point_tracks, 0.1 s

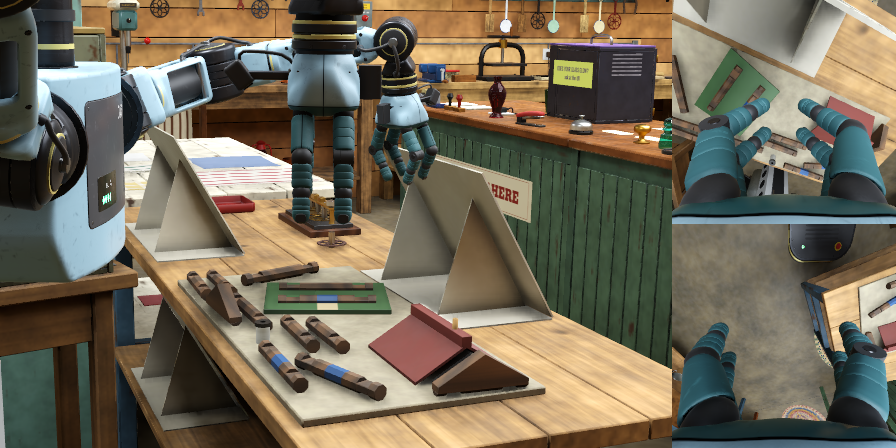R -13 -27 967, -1 98 20, 0 -20 98, 112, tips 19 -66 131, 19 66 131, -19 66 131, -19 -66 131. L 115 -87 1705, 9 95 30, 69 16 -71, 28, tips 19 22 131, 19 -23 131, -19 -23 131, -19 22 131. Base. Camera 516, 1 -98 -20
0: (323.0, 66.3, 0.943)
1: (321.1, 207.6, 0.903)
2: (322.3, 183.2, 1.032)
3: (0.019, -0.066, 0.131)
4: (0.019, 0.066, 0.131)
5: (-0.019, 0.066, 0.131)
6: (-0.019, -0.066, 0.131)
10: (399.1, 99.9, 1.669)
11: (414.8, 172.8, 1.688)
12: (393.4, 169.1, 1.723)
13: (0.019, 0.022, 0.131)
14: (0.019, -0.023, 0.131)
15: (-0.019, -0.023, 0.131)
16: (-0.019, 0.022, 0.131)
base: (0.000, 0.000, 0.000)

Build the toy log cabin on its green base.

0: (322.8, 66.4, 0.943)
1: (321.0, 207.7, 0.903)
2: (322.3, 183.3, 1.032)
10: (390.2, 117.6, 1.653)
11: (405.3, 191.0, 1.674)
12: (380.0, 187.7, 1.702)
16: (-0.019, 0.023, 0.131)
